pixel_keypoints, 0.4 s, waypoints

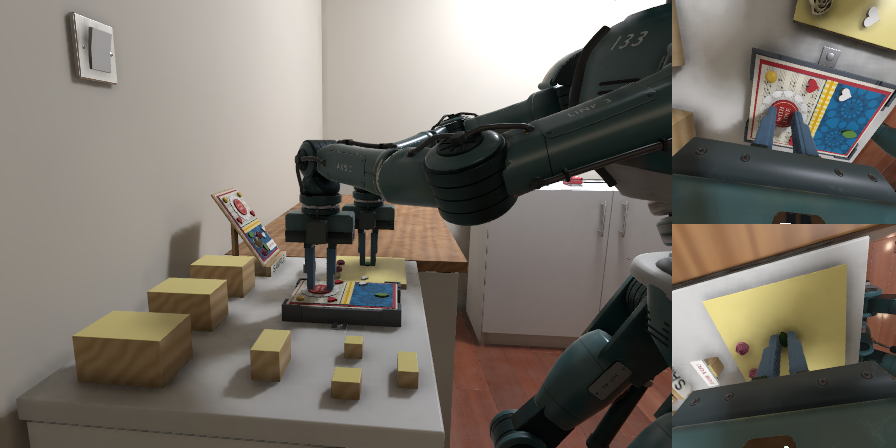R 70 79 980, 0 98 20, 99 3 -13, 12. L -26 99 764, -1 98 20, 99 3 -12, 22. Base. Camera 291, 0 -98 -19

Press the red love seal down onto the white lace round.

R531471500525551500537552501 L483478499495581499473581499 B499500500
